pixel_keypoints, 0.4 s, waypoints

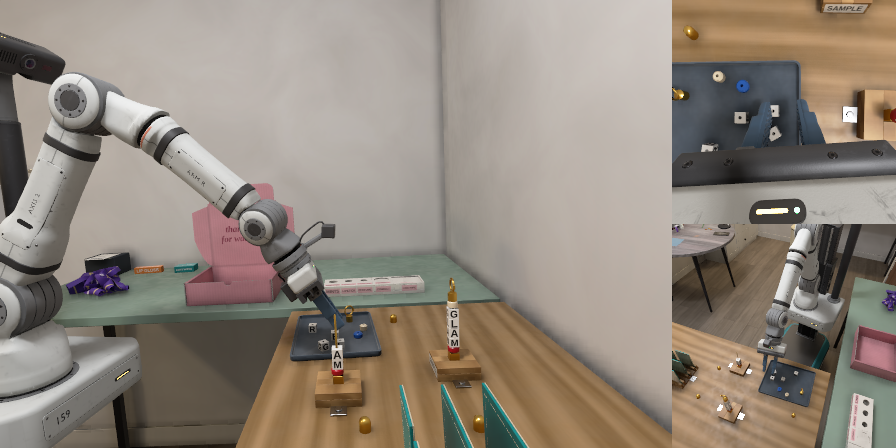R 0 177 739, 58 81 14, 9 10 -99, 28. Camera 329, -6 -99 -11

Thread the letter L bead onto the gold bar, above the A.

R465563524500630525503643526
